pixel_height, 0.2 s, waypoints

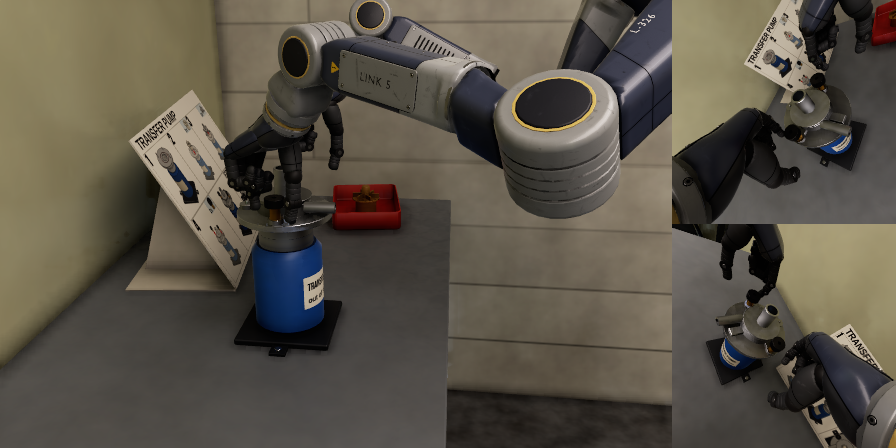R -42 313 1044, 0 100 0, -89 0 -45, 31, tips 15 13 125, 15 74 125, 6 44 74, -10 41 66, -21 39 59. L -90 312 857, 0 100 0, 70 0 -71, 35, tips 15 -13 125, 14 -83 126, 6 -43 74, -10 -41 66, -21 -40 59. Base. Camera 538, -1 37 93, 100 2 0

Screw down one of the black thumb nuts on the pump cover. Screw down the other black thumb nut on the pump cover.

R313163227500500500502t501500500i500505500m500500500r500500500l500500500 L272205227500500500499t500500500i501502500m500500500r500500500l499500499 B500500500
